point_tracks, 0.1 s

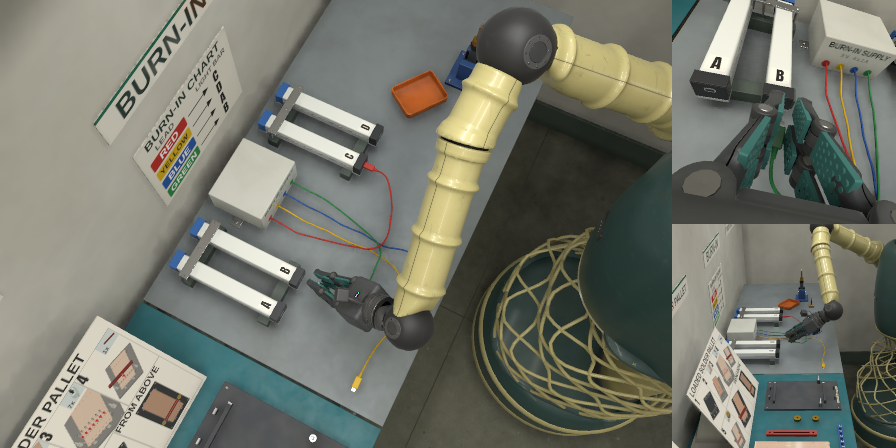R -26 120 1259, -65 -23 72, 57 -77 27, 12. Camera 1307, -2 -35 -94
0: (363.6, 303.4, 1.172)
1: (317.4, 290.4, 1.254)
2: (326.7, 277.5, 1.263)

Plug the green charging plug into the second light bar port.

0: (360.2, 299.0, 1.183)
1: (313.7, 289.1, 1.264)
2: (318.6, 280.5, 1.270)
